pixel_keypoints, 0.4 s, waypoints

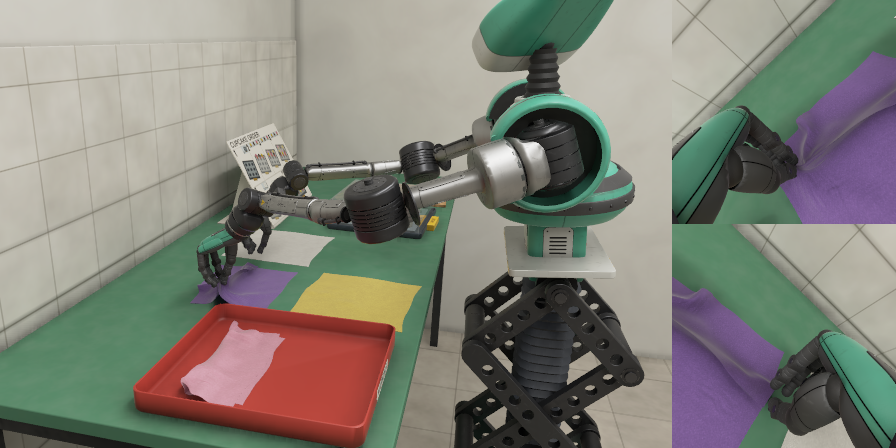R -213 62 1534, -4 96 29, -99 -7 10, 8, tips 14 28 123, 21 51 126, 4 51 125, -12 51 121, -28 85 111. L -259 122 1349, -2 95 32, 94 13 -32, 0, tips 14 -40 125, 22 -51 126, 5 -50 125, -13 -47 122, -27 -49 109. Base. Camera 585, 2 -95 -30

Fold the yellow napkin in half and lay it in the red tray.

R415471501429540500402537503t500484501i500530499m500530500r500529500l502495499 L383509502t506459477i497524489m500510494r500500500l500501500 B500500500
